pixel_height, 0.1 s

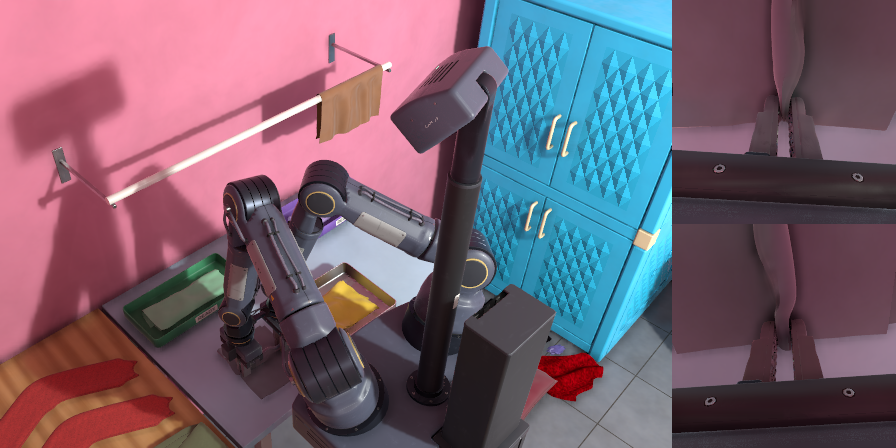R -115 1337 1101, -1 100 0, -65 0 76, 12. L -202 1337 1024, 0 100 0, 65 0 -76, 8. Base. Camera 1351, 1 65 76, 100 -2 0

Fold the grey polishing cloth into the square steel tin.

R281344010500500499495 L243369010500500500497 B500500500
